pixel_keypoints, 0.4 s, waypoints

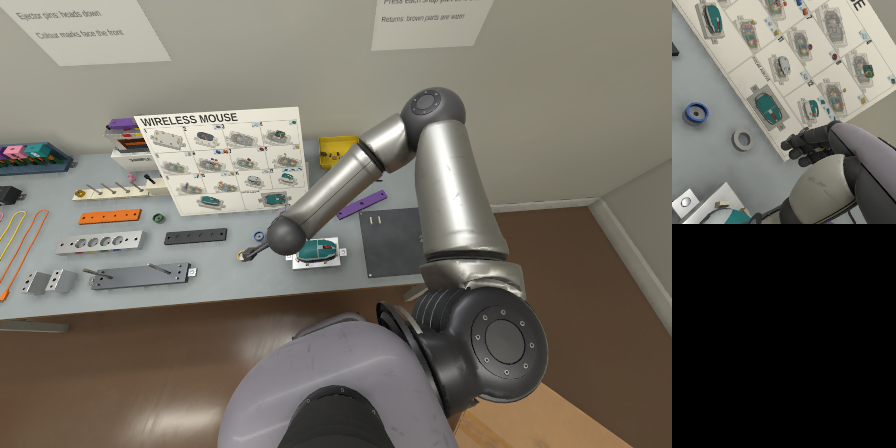R -122 17 625, 0 44 90, -22 -87 43, 76, tips 12 -5 104, 18 83 106, 3 84 105, -11 84 103. Base. Head -20 64. Camera 685, 0 -44 -90

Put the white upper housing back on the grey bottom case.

done
